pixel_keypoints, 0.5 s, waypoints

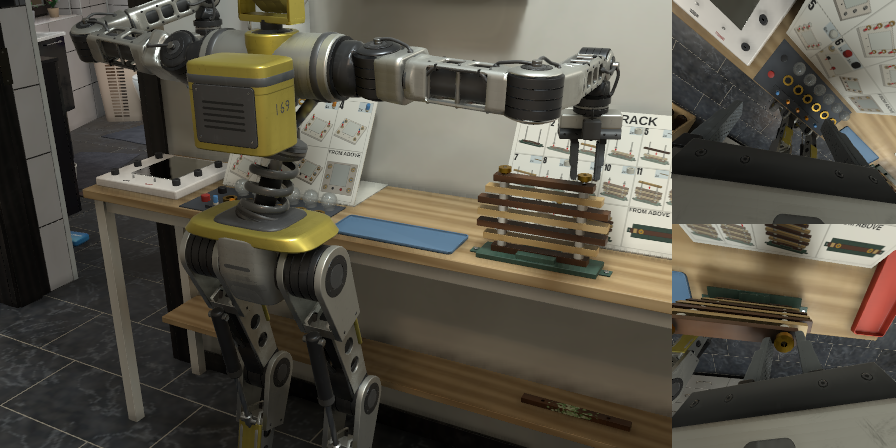R 482 -99 1498, 4 93 36, 98 3 -18, 32. L -305 -353 1924, 3 93 36, 100 -2 -3, 110. Base. Camera 670, -4 -93 -36

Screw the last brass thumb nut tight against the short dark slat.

R751332500741428484751418516 B500500500
